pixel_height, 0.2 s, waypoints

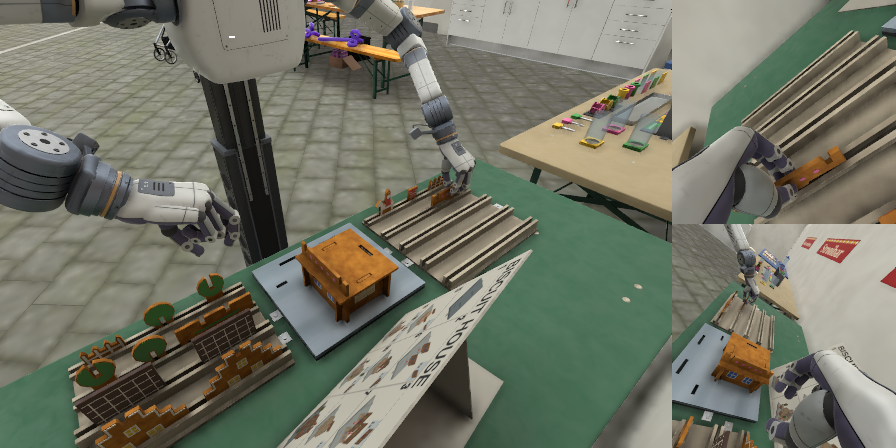R -200 345 394, 21 98 8, 91 -22 35, 31, tips 15 24 124, 23 70 126, 6 70 125, -10 40 67, -22 39 60. L 316 572 856, 0 100 0, -59 0 81, 2, tips 15 -37 124, 24 -53 126, 6 -54 125, -10 -40 63, -21 -39 57. Base. Camera 618, -2 63 78, 100 4 0

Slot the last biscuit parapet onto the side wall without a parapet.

R211241274500500500501t500499500i500500500m500500500r500500500l500500500 L451179082501505500498t501485494i497510495m499509495r500500498l501499498 B500500500
